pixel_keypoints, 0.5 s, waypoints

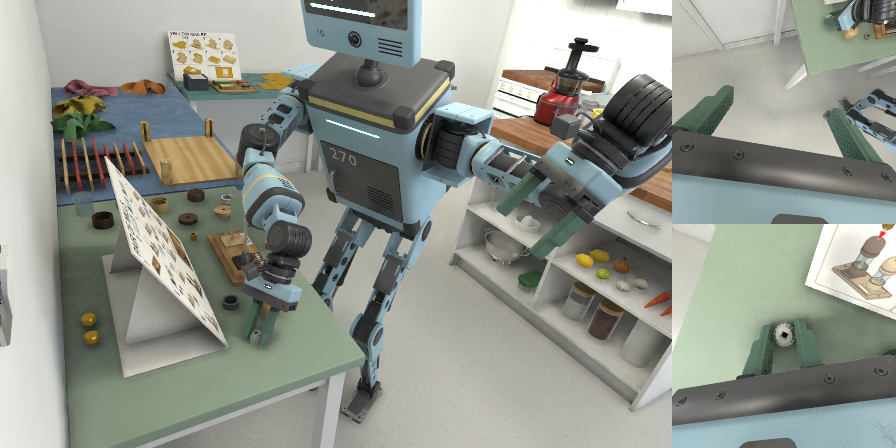R -164 228 919, -33 94 3, -88 -32 34, 25. L 270 4 646, -60 71 37, -6 -50 87, 110. Base. Camera 678, 11 -87 -49

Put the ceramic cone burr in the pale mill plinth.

R436563499422648504413643494 L750408500 B500500500
